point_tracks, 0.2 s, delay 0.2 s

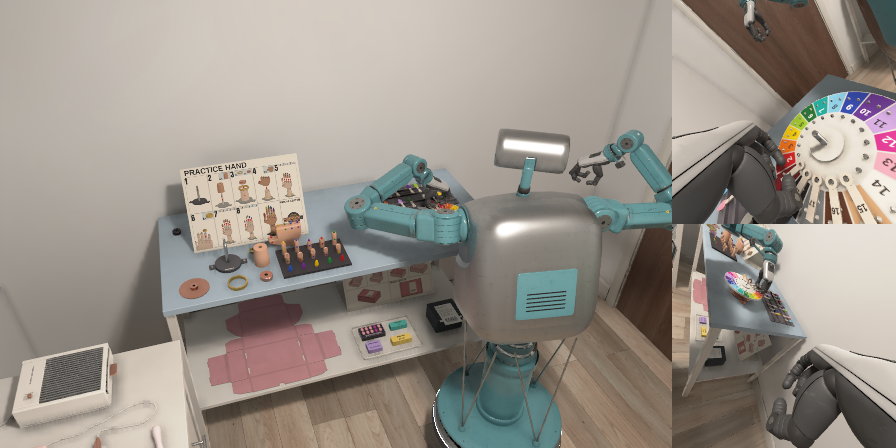R 896 -145 1990, 2 82 58, -81 -33 49, 8, tips 17 31 106, 18 63 108, 6 43 74. L 384 -69 2080, 1 79 61, -94 22 -27, 8, tips 17 -30 106, 18 -63 108, 7 -43 72. Base. Camera 1221, -2 -81 -58
0: (590.3, 153.5, 1.920)
1: (586.0, 184.0, 1.983)
2: (578.2, 181.8, 1.996)
3: (0.017, 0.031, 0.106)
4: (0.018, 0.063, 0.108)
5: (0.006, 0.043, 0.074)
10: (439.6, 178.3, 2.007)
11: (432.9, 205.7, 2.077)
12: (439.5, 204.1, 2.084)
13: (0.017, -0.030, 0.106)
14: (0.018, -0.063, 0.108)
15: (0.007, -0.043, 0.072)
base: (0.000, 0.000, 0.000)

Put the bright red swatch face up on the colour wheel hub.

0: (590.3, 153.5, 1.920)
1: (586.1, 184.0, 1.983)
2: (578.1, 181.8, 1.996)
10: (437.3, 162.6, 1.989)
11: (430.9, 191.0, 2.057)
12: (437.6, 189.5, 2.064)
13: (0.018, -0.030, 0.106)
15: (0.007, -0.043, 0.075)
